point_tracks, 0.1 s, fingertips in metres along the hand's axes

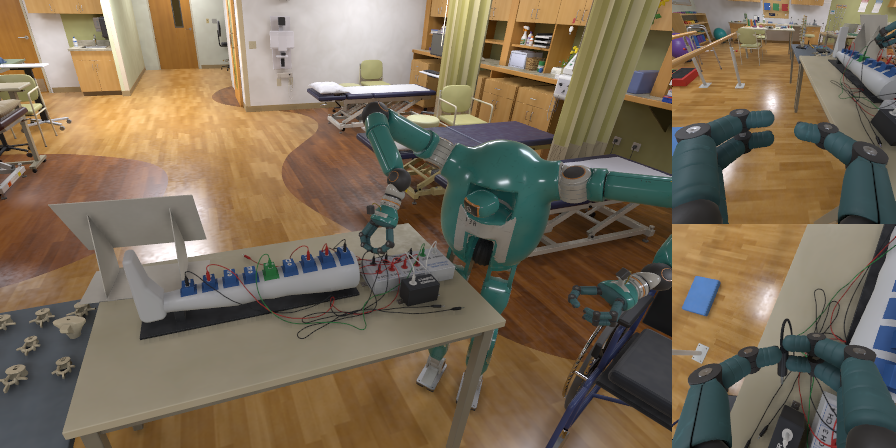R 107 87 1172, -36 93 -3, -67 -24 70, 2, tips 0 -11 129, 12 7 130, -12 8 130. L 611 218 984, -93 35 -9, -26 -47 84, 19, tips 0 19 130, 12 -17 130, -12 -17 130. Base. Camera 912, 2 -87 -49
0: (384.8, 214.5, 1.175)
1: (373.4, 252.9, 1.165)
2: (368.1, 250.9, 1.180)
3 thumb: (0.000, -0.011, 0.129)
4 index: (0.012, 0.007, 0.130)
5 middle: (-0.012, 0.008, 0.130)
10: (618.7, 292.0, 0.995)
11: (571.6, 304.7, 1.000)
12: (583.7, 314.8, 0.968)
13 thumb: (0.000, 0.019, 0.130)
14 index: (0.012, -0.017, 0.130)
15 middle: (-0.012, -0.017, 0.130)
base: (0.000, 0.000, 0.000)

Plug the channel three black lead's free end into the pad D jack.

0: (367.2, 211.4, 1.200)
1: (356.9, 248.5, 1.172)
2: (351.4, 247.1, 1.183)
3 thumb: (0.000, 0.006, 0.116)
4 index: (0.012, -0.006, 0.121)
5 middle: (-0.012, -0.006, 0.121)
10: (618.8, 291.6, 0.994)
11: (571.7, 304.3, 0.999)
12: (583.8, 314.3, 0.967)
14 index: (0.012, -0.018, 0.131)
15 middle: (-0.012, -0.017, 0.131)
